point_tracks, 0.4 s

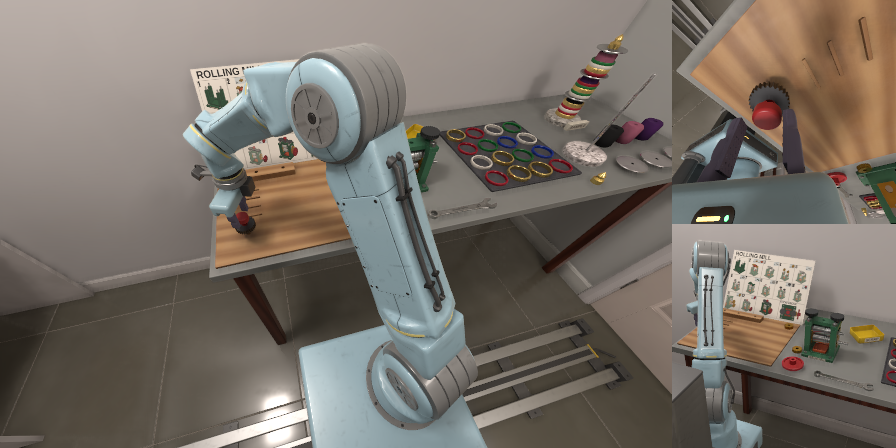R -229 -39 634, 0 63 78, 13 -77 62, 44. Base. Camera 557, 0 -63 -78
0: (226.0, 168.6, 0.541)
1: (237.3, 217.0, 0.614)
2: (246.6, 198.0, 0.654)
base: (0.000, 0.000, 0.000)

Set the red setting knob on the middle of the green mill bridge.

0: (227.2, 172.3, 0.546)
1: (241.1, 213.8, 0.632)
2: (244.7, 206.3, 0.647)
